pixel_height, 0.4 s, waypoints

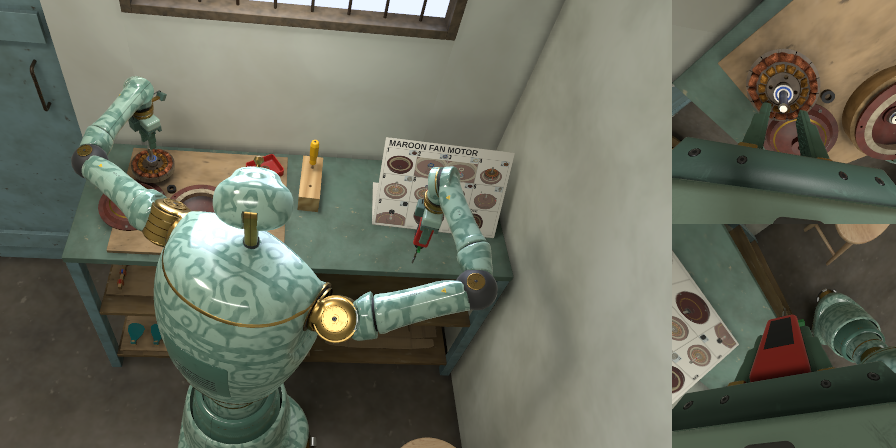R 385 1250 966, 0 100 1, -23 1 -97, 42. L -450 1385 1364, 1 100 0, 71 -1 -71, 34. Base. Camera 1547, 9 79 61, 99 -11 0

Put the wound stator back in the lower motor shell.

R424232298500500500490 L150154097501500500500 B500500500
